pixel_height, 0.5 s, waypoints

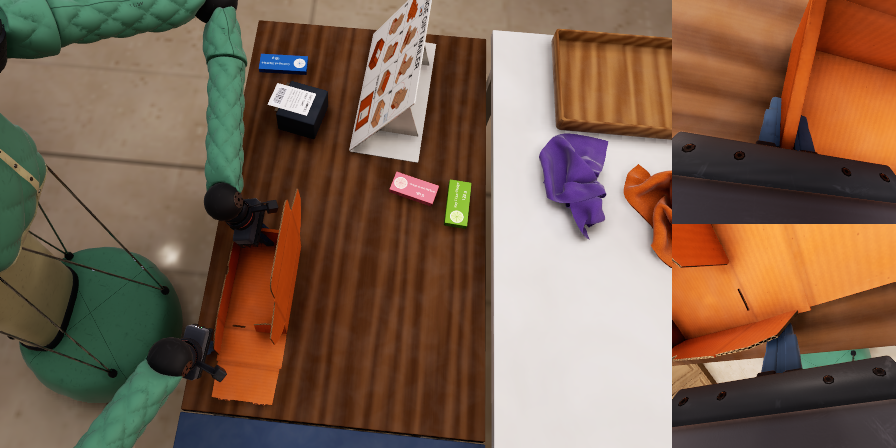R -286 1443 348, 20 91 35, -25 40 -88, 0. L -164 1454 626, 42 91 -5, -13 0 -99, 9. Base. Camera 1480, 0 91 42, 100 0 0

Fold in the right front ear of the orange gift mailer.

R240320043500500500500 L269240019499500497491
